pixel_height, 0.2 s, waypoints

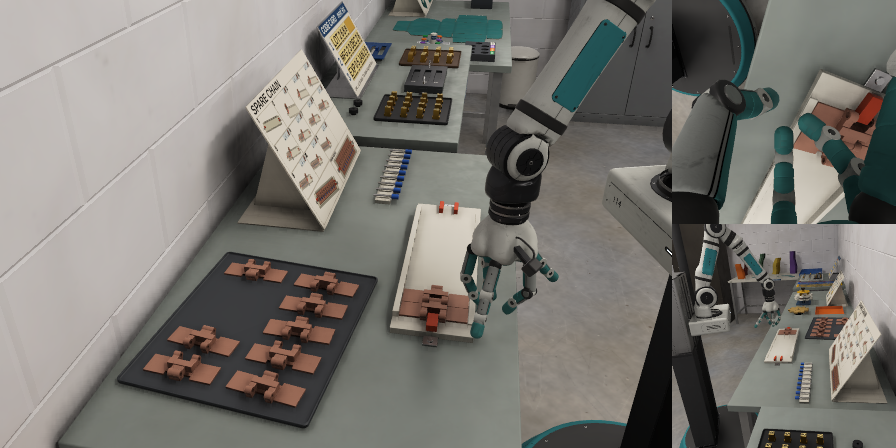R 248 639 860, -2 100 -5, -71 2 71, 26, tips 0 -21 147, 112 -37 130, 12 17 147, -12 17 147, -111 -36 131. Base. Camera 703, -1 50 87, 100 2 0

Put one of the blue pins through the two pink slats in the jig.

R478278062502521500492t500504499i500500500m498496499r502497498l498499499 B500500500
